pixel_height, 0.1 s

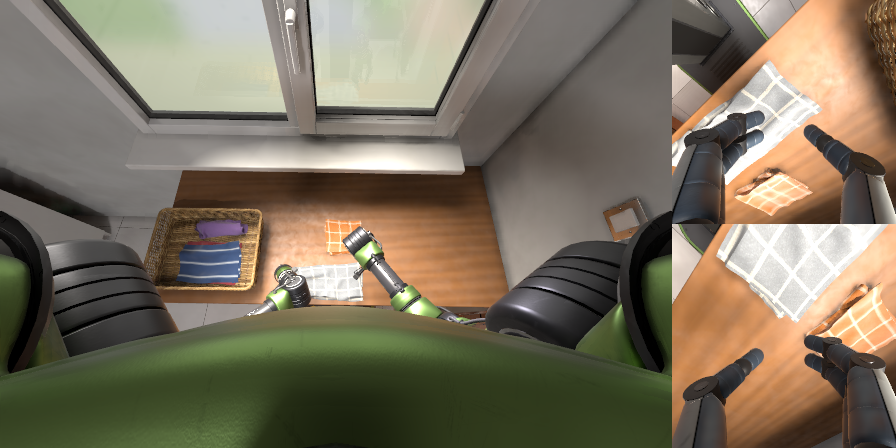R 131 958 211, 1 99 14, -77 -8 64, 44, tips 0 -31 146, 12 30 146, -12 30 147. L -155 970 151, 1 100 9, -71 -6 71, 43, tips 0 31 145, 12 -29 147, -12 -30 147. Base. Head 0 69. Camera 1071, 1 93 36, 100 -1 0

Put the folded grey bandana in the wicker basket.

R369262112500500501499t500500500i500499500m500500500 L294278102500500501501t500500500i500500500m500500500 B500456499 E500500
